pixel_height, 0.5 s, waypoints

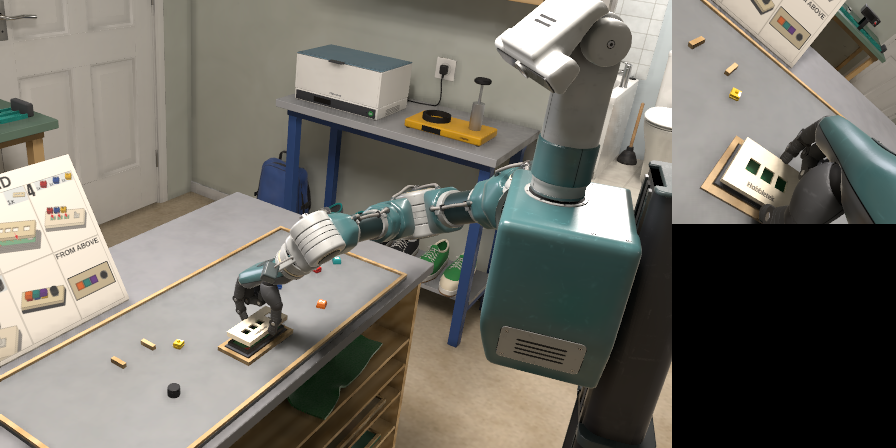R -83 707 1047, 0 100 0, -84 0 54, 32, tips 15 12 125, 15 75 125, 6 44 66, -10 41 59, -21 40 53. Base. Camera 762, 4 43 90, 100 -8 0

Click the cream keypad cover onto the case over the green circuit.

R254323044501501501486t501507499i501493499m500500501r500500500l500500500 B500499500
